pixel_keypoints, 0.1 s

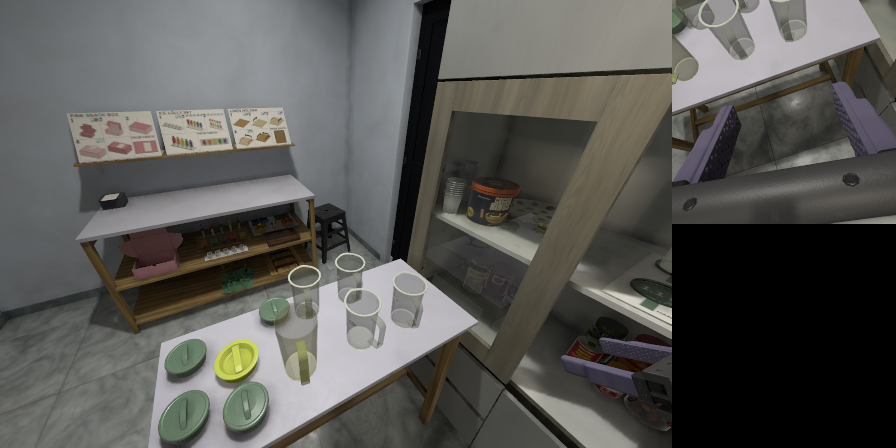R 358 183 337, -25 21 94, 94 -15 29, 74. Base. Head 14 29. Camera 1472, 0 -88 -48

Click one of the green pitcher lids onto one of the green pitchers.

R841724606693698569731667568 B500500500
